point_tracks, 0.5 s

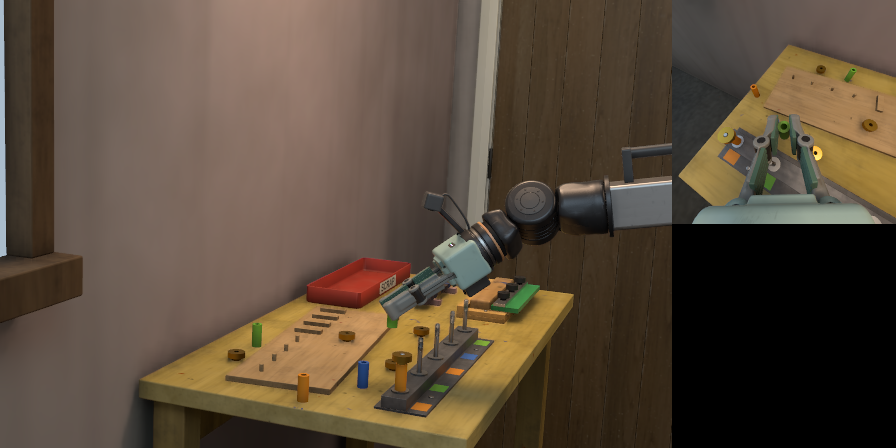R 80 110 1377, -83 55 -3, -15 -18 97, 13. Camera 1220, 4 -99 -17
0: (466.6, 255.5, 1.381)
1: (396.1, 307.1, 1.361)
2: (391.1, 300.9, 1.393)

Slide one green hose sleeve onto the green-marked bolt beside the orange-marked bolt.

0: (495.7, 258.4, 1.370)
1: (425.9, 310.5, 1.348)
2: (419.9, 305.2, 1.376)
